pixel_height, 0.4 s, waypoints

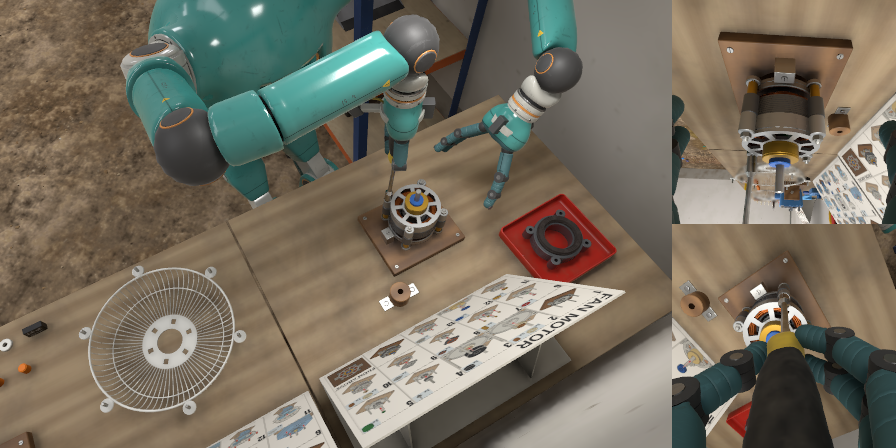R 83 684 492, 1 100 0, 1 0 100, 15, tips 0 -17 145, 12 15 145, -12 16 146. L 227 796 531, -50 82 -28, 49 -1 -87, 126, tips 0 75 146, 12 -74 147, -12 -74 147. Base. Camera 930, -2 88 47, 100 3 0

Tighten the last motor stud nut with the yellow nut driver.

R394156247500604500486t500521490i500482492m500482492 L465171134t500501500i500501500m500501500 B500500500
